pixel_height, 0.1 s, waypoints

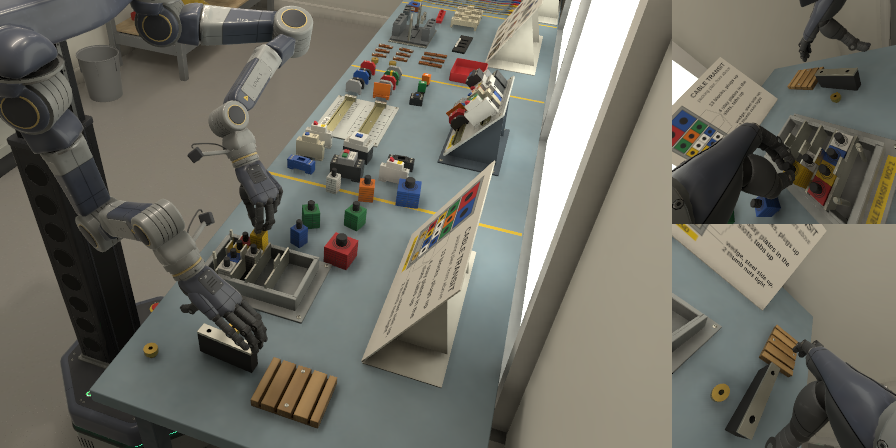R -170 863 733, -4 100 -8, 91 0 -41, 96, tips 15 -36 106, 21 130 107, 4 130 108, -12 131 105, -31 124 85. L -133 846 1021, 3 100 -4, -64 5 77, 5, tips 15 -36 124, 25 -57 126, 7 -56 125, -10 -42 56, -22 -42 51. Base. Camera 960, 3 63 77, 100 -5 0

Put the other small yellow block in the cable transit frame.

R222328097500499499500t500501501i500500500m500500500r500500500l500501499 L258229096500500500495t502489496i498507498m500503498r500500500l500500500 B501500500
